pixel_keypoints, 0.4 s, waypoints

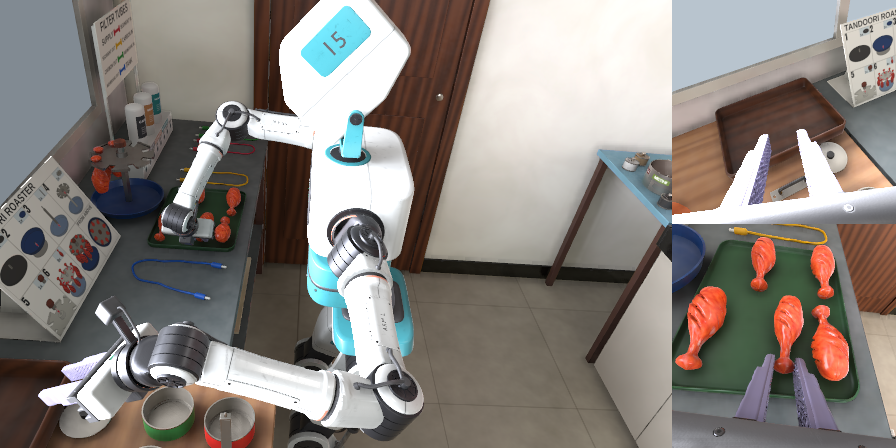R -402 37 1510, -5 20 98, 99 10 3, 25. L -403 236 754, -82 29 49, 29 -53 80, 35. Base. Camera 1793, 10 -81 -58

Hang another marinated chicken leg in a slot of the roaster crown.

R360454509358494492370495492 L276719500 B500500500
